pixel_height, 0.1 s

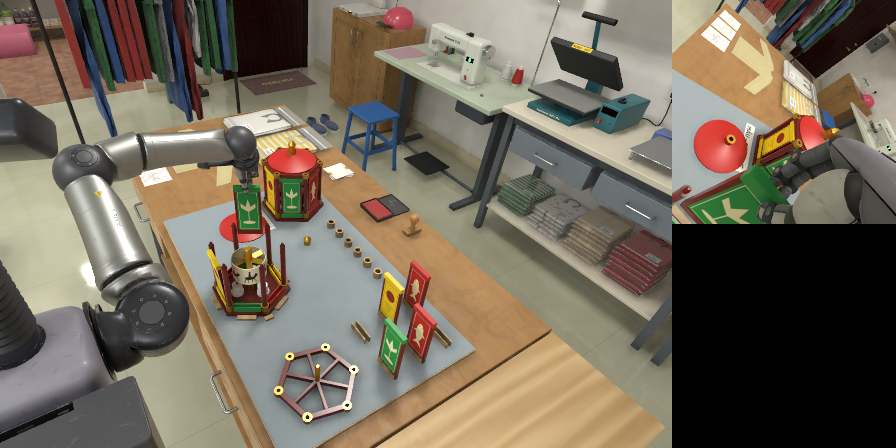R -194 626 902, 1 100 0, -5 1 100, 7, tips 12 28 104, 20 48 105, 5 48 106, -8 36 47. Base. Camera 931, 3 63 78, 100 -5 0

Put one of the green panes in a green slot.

R247205246500500500493t501511496i499495498m499494497r500500500 B500500500
